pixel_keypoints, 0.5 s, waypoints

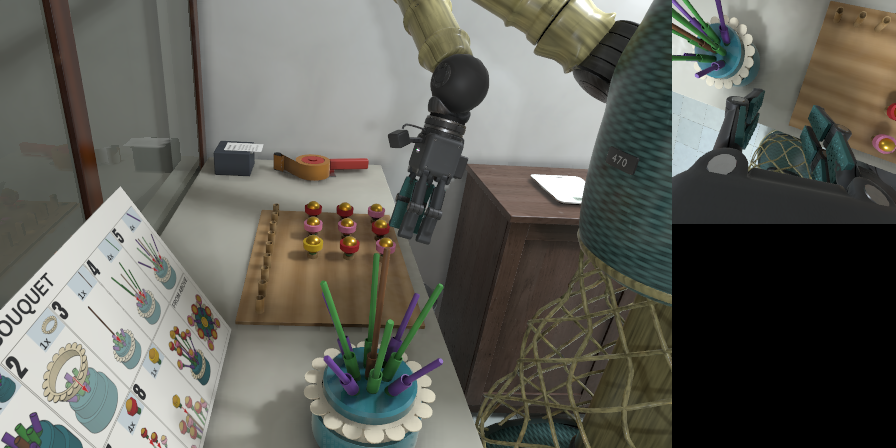R 121 2 760, -29 94 18, -8 -22 97, 60. Base. Camera 1324, 6 -89 -45

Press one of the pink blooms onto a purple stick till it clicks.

R563405703557502744552477717 B500500500
